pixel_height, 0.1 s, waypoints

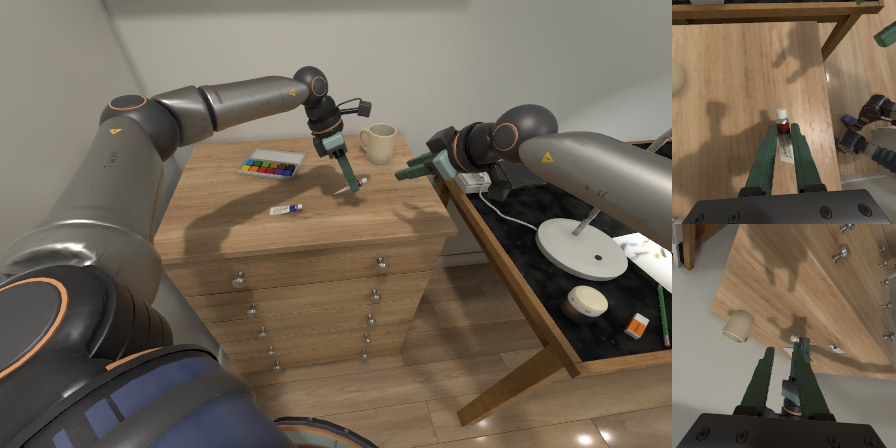R 140 319 462, -37 66 65, -70 26 -67, 26. L 41 404 529, 39 92 -7, 10 -11 -99, 18. Camera 481, 0 71 70, 100 0 0

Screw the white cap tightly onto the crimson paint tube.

R406168162500500500500 L342187055496456520498
